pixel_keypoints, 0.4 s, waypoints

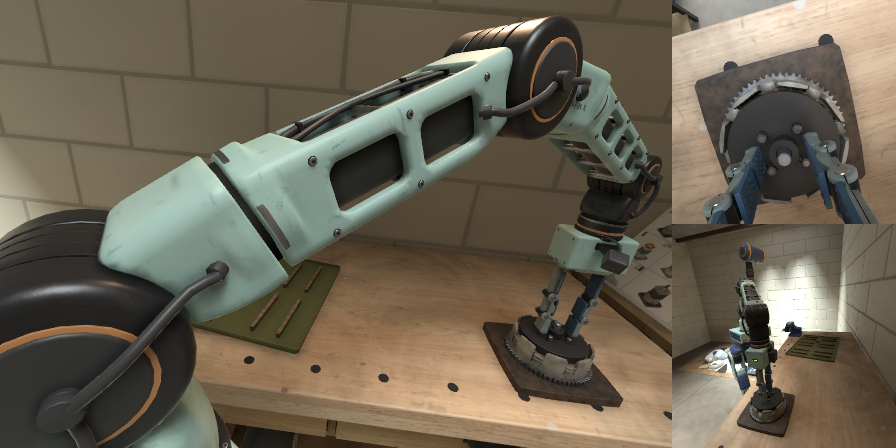R 415 183 579, -9 93 37, -99 -11 5, 41. Base. Camera 1320, 8 -93 -36

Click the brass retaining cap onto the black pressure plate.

R747544487741634488703627488 B500500500
